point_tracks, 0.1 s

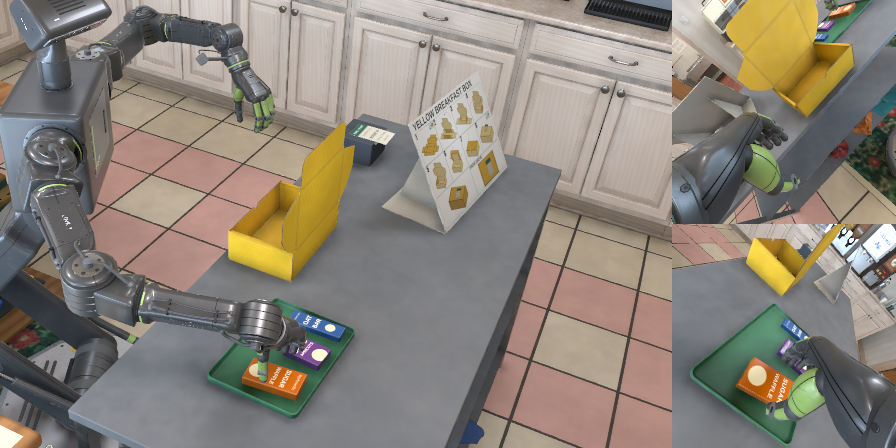R -122 261 1450, -8 81 58, 32 -53 78, 69, tips 15 5 125, 21 89 126, 4 89 126, -12 89 122, -28 91 109. L -227 -266 1985, -9 82 57, -75 -43 49, 52, tips 15 -13 124, 21 -80 126, 4 -80 125, -12 -81 121, -27 -83 110. Base. Camera 1946, 8 -81 -58
0: (273.8, 313.0, 1.380)
1: (262.2, 375.4, 1.415)
2: (280.3, 344.1, 1.484)
3: (0.015, 0.005, 0.125)
4: (0.021, 0.089, 0.126)
5: (0.004, 0.089, 0.126)
6: (-0.012, 0.089, 0.122)
7: (-0.028, 0.091, 0.109)
10: (249.5, 79.2, 1.917)
11: (238.6, 116.5, 2.003)
12: (257.8, 126.6, 1.967)
13: (0.015, -0.013, 0.124)
14: (0.021, -0.080, 0.126)
15: (0.004, -0.080, 0.125)
16: (-0.012, -0.081, 0.121)
17: (-0.027, -0.083, 0.110)
base: (0.000, 0.000, 0.000)

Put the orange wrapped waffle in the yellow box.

0: (273.8, 316.4, 1.383)
1: (262.5, 378.7, 1.418)
2: (280.3, 347.3, 1.488)
6: (-0.012, 0.088, 0.122)
7: (-0.027, 0.090, 0.109)
10: (249.2, 79.0, 1.916)
11: (238.4, 116.4, 2.002)
12: (257.6, 126.5, 1.967)
15: (0.004, -0.081, 0.126)
16: (-0.012, -0.081, 0.122)
